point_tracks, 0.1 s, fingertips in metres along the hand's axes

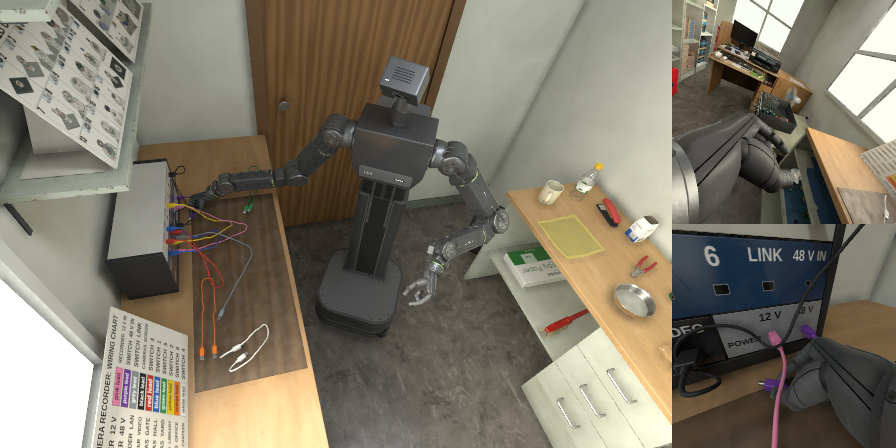R -606 -45 1642, -36 91 20, -88 -40 26, 1, tips 12 29 104, 13 49 105, 6 37 56, -8 34 51, -18 33 45. L 236 238 1243, -89 46 2, -39 -78 48, 13, tips 13 -21 104, 13 -57 105, 5 -36 63, -8 -34 55, -18 -33 50. Base. Camera 1282, 8 -65 -76
0: (200.6, 186.1, 1.619)
1: (194.3, 213.4, 1.640)
2: (190.4, 211.4, 1.645)
3 thumb: (0.012, 0.029, 0.104)
4 index: (0.013, 0.049, 0.105)
5 middle: (0.006, 0.037, 0.056)
6 ring: (-0.008, 0.034, 0.051)
7 little: (-0.018, 0.033, 0.045)
10: (441.7, 280.1, 1.241)
11: (405.9, 292.6, 1.251)
12: (410.8, 301.5, 1.235)
13 thumb: (0.013, -0.021, 0.104)
14 index: (0.013, -0.057, 0.105)
15 middle: (0.005, -0.036, 0.063)
16 ring: (-0.008, -0.034, 0.055)
17 little: (-0.018, -0.033, 0.050)
base: (0.000, 0.000, 0.000)

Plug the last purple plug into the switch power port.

0: (200.9, 185.6, 1.619)
1: (194.5, 212.8, 1.640)
2: (190.8, 211.0, 1.645)
3 thumb: (0.013, 0.041, 0.101)
4 index: (0.015, 0.037, 0.101)
5 middle: (0.006, 0.037, 0.054)
6 ring: (-0.008, 0.034, 0.049)
7 little: (-0.018, 0.034, 0.043)
10: (441.7, 280.1, 1.242)
11: (405.8, 292.5, 1.251)
12: (410.8, 301.6, 1.235)
15 middle: (0.005, -0.037, 0.062)
17 little: (-0.018, -0.033, 0.049)
